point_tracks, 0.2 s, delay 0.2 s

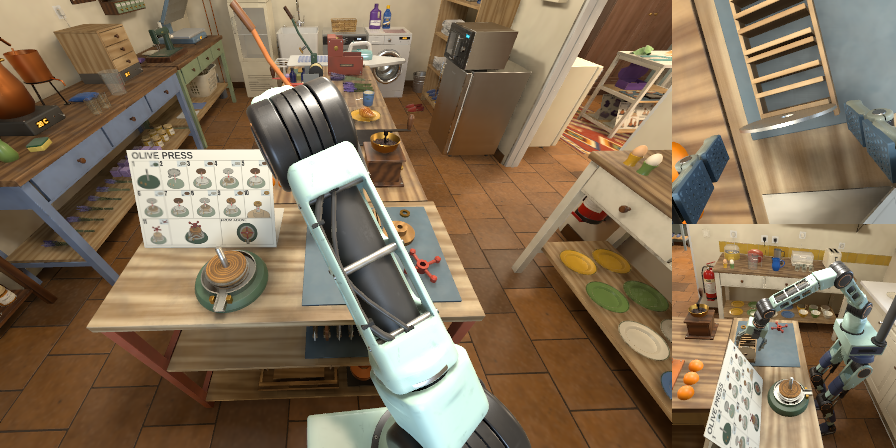R -77 -76 828, 23 48 85, 3 87 -50, 105. Base. Camera 657, 0 -72 -70
0: (296.3, 173.5, 0.727)
1: (310.2, 182.3, 0.860)
2: (309.5, 215.6, 0.797)
base: (0.000, 0.000, 0.000)

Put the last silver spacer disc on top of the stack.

0: (297.5, 179.1, 0.745)
1: (310.9, 184.8, 0.882)
2: (310.3, 222.1, 0.811)
